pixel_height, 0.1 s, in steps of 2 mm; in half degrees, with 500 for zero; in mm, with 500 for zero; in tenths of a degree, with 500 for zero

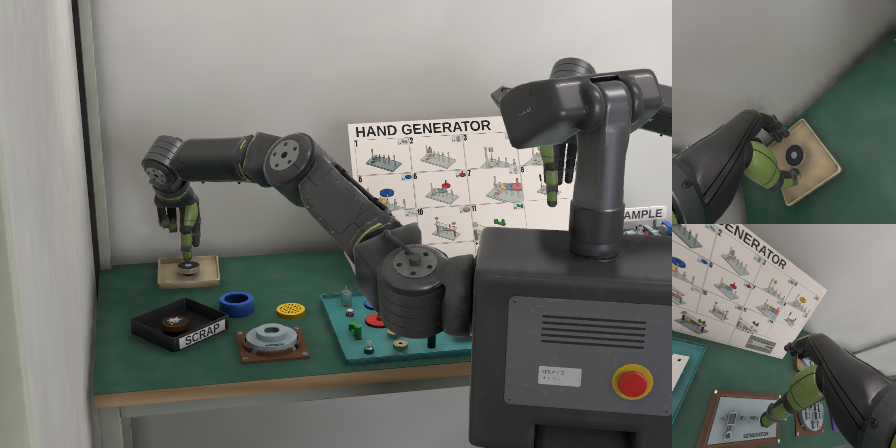R 348 575 1731, 0 100 0, 17 0 98, 96, tips 15 -12 123, 21 106 124, 4 106 125, -13 107 122, -28 104 102. L -269 732 1881, 1 100 0, 3 0 -100, 52, tips 15 -13 124, 24 -80 126, 6 -81 126, -10 -40 66, -21 -39 60. Base. Camera 1571, 0 34 94, 100 1 0

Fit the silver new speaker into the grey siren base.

R551187498500500500500 L188250414501499500501t500500500i500499500m500500500r500500500l500500500
